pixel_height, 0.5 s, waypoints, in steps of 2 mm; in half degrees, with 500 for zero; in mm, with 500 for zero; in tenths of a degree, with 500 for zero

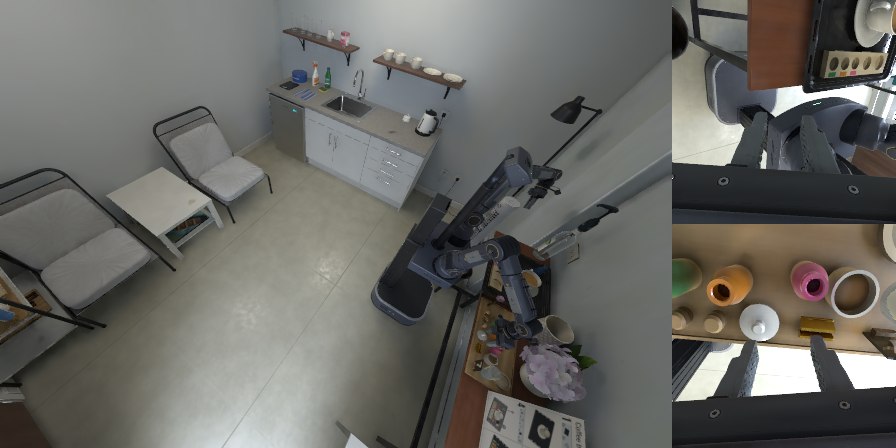R 822 1084 209, -3 100 0, -37 -1 -93, 48. L 1310 952 949, -31 82 -48, -45 -57 -69, 31. Base. Camera 2167, 7 79 61, 100 -9 0

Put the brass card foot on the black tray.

R484346530500527497500 L526206608 B500500500
